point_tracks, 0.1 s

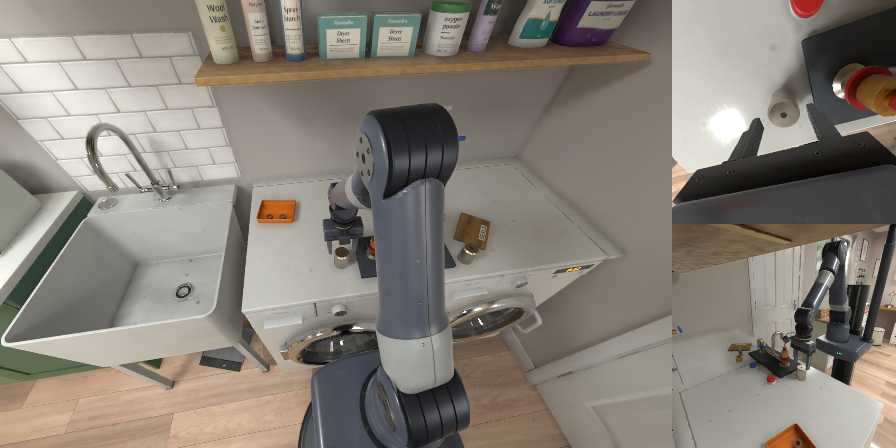R 19 77 793, 0 66 75, 99 -9 9, 64. Camera 722, 0 -67 -75
0: (342.1, 222.1, 0.703)
1: (327.9, 248.9, 0.789)
2: (354.3, 246.2, 0.796)

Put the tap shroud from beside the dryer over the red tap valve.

0: (341.7, 226.9, 0.718)
1: (327.8, 252.7, 0.804)
2: (353.8, 250.1, 0.811)
